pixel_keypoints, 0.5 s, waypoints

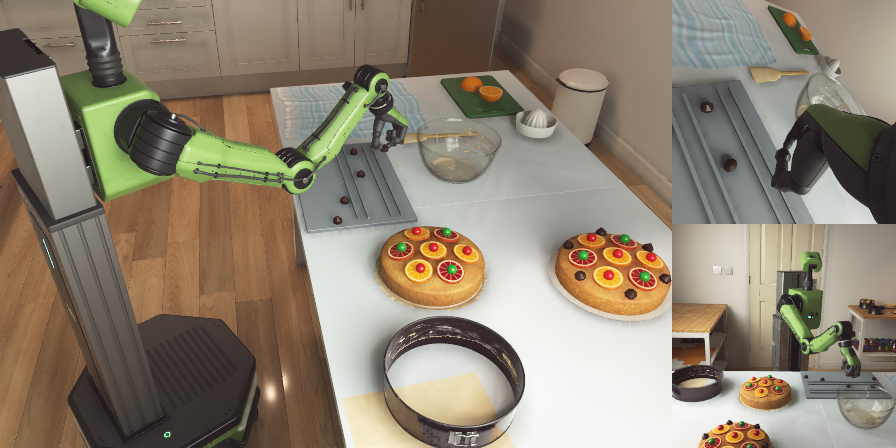R 131 -196 1592, -12 89 45, 75 -21 62, 9, tips 17 28 107, 18 60 108, 7 44 67, -10 41 59. Base. Camera 907, 0 -80 -61

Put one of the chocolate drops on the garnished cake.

R603371413586441414594442408t500502499i501496498m500500501r500500500 B500500500
